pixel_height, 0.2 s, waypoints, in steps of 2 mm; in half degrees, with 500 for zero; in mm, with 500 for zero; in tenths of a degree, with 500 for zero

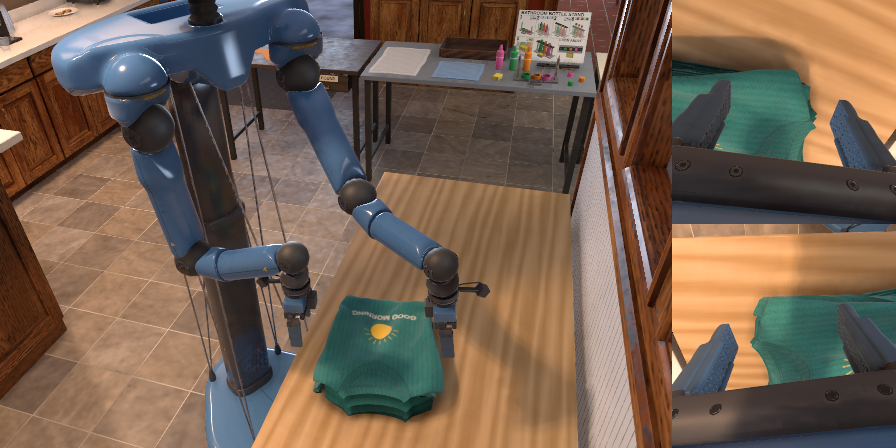R -133 1017 980, 0 100 0, 15 0 99, 94. L 226 1007 923, 14 99 -2, -16 0 -99, 94. Base. Camera 2034, -3 58 81, 100 4 0

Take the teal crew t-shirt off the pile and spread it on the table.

R300325509 L447335514 B525465500
